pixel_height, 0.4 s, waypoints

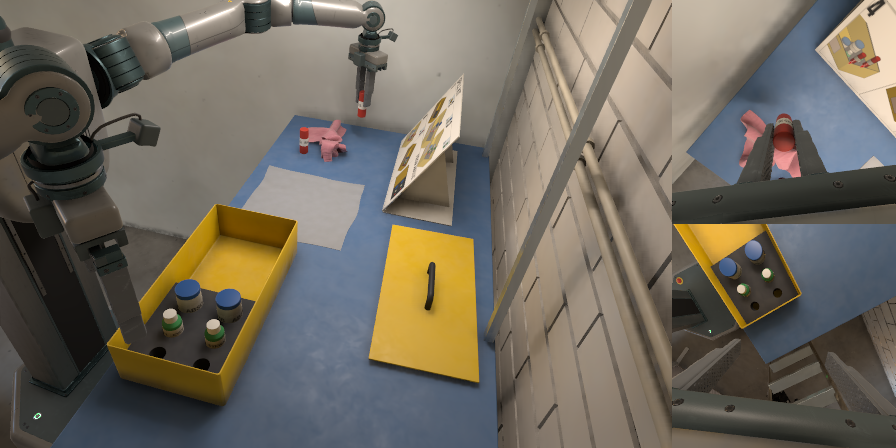R -248 441 382, 0 100 0, 62 0 -78, 128. L 129 619 1399, 0 100 0, 62 0 -79, 27. Base. Camera 765, 4 63 77, 100 -6 0

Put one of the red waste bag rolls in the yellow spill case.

R113293325500500500500 L356098183500524501495 B500500500
